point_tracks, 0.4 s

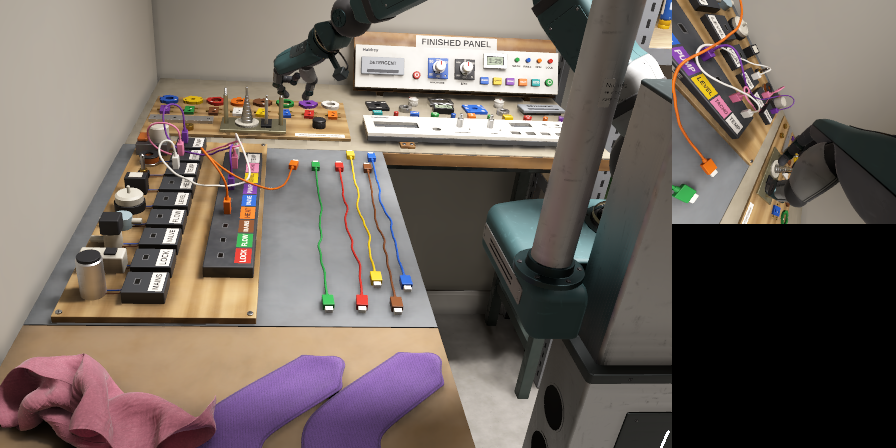R -84 -270 1360, 1 51 86, -99 -12 8, 13, tips 15 27 124, 16 67 125, 7 43 74. Base. Camera 608, 6 -87 -49
0: (290.6, 50.1, 1.257)
1: (302.5, 93.6, 1.359)
2: (286.6, 92.0, 1.362)
3: (0.015, 0.027, 0.124)
4: (0.016, 0.067, 0.125)
5: (0.007, 0.043, 0.074)
base: (0.000, 0.000, 0.000)

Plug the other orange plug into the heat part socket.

0: (289.1, 99.6, 1.304)
1: (300.8, 138.1, 1.406)
2: (285.4, 136.4, 1.409)
3: (0.015, 0.027, 0.125)
4: (0.015, 0.067, 0.125)
5: (0.006, 0.043, 0.074)
